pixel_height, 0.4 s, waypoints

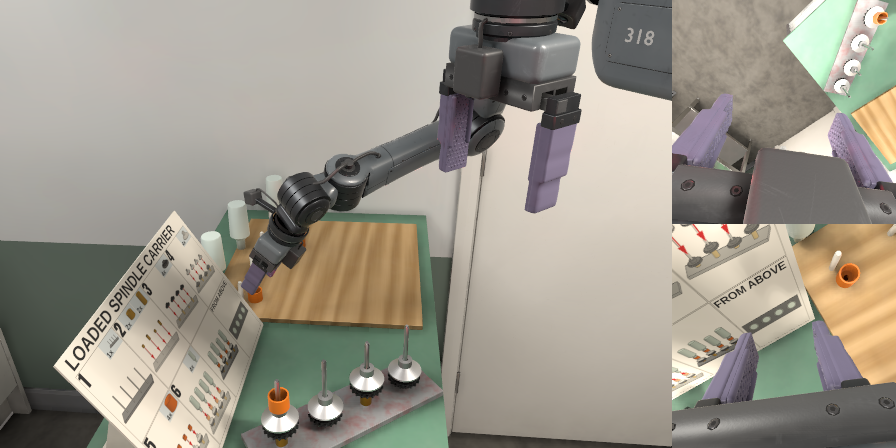R -151 576 866, -45 87 22, 43 0 90, 53. L 139 200 460, 0 100 0, -54 0 84, 94. Base. Camera 738, -1 47 88, 100 1 0

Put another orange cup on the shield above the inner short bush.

R252255139500485501502 L493174538500500500500 B500500500
